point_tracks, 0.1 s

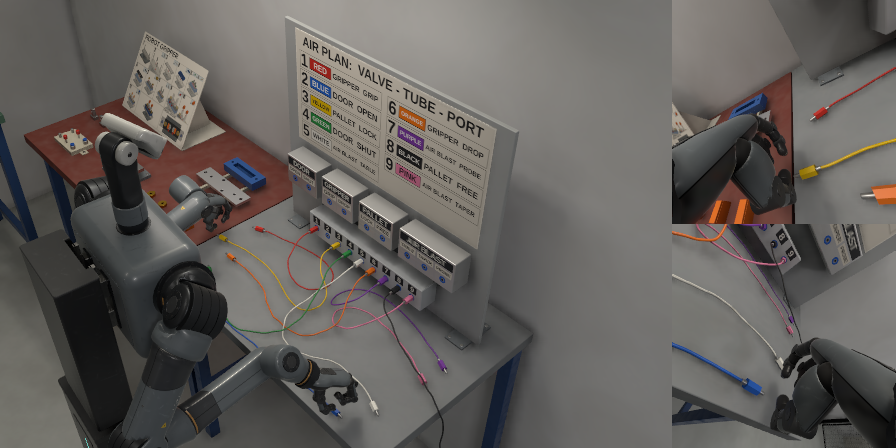R 12 427 1743, 24 89 39, 87 -37 32, 12, tips 17 26 107, 26 66 109, 6 44 74, -13 40 66. L -357 3 2261, 1 78 63, -42 58 -70, 9, tips 17 -28 107, 26 -64 109, 6 -44 75, -13 -40 67. Base. Camera 1485, 0 -77 -63
0: (327.9, 363.9, 1.696)
1: (334.2, 408.8, 1.738)
2: (346.2, 402.5, 1.749)
3: (0.017, 0.026, 0.107)
4: (0.026, 0.066, 0.109)
5: (0.006, 0.044, 0.074)
6: (-0.013, 0.040, 0.066)
10: (212.6, 192.3, 2.185)
11: (214.8, 226.8, 2.251)
12: (219.8, 221.3, 2.271)
13: (0.017, -0.028, 0.107)
14: (0.026, -0.064, 0.109)
15: (0.006, -0.044, 0.075)
16: (-0.013, -0.040, 0.067)
base: (0.000, 0.000, 0.000)

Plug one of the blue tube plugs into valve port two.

0: (331.5, 368.4, 1.695)
1: (331.4, 409.2, 1.752)
2: (344.0, 403.1, 1.764)
3: (0.017, 0.025, 0.107)
4: (0.025, 0.067, 0.109)
5: (0.006, 0.044, 0.075)
10: (212.6, 192.3, 2.185)
11: (214.7, 226.7, 2.251)
12: (219.8, 221.2, 2.271)
15: (0.006, -0.044, 0.074)
16: (-0.013, -0.040, 0.066)
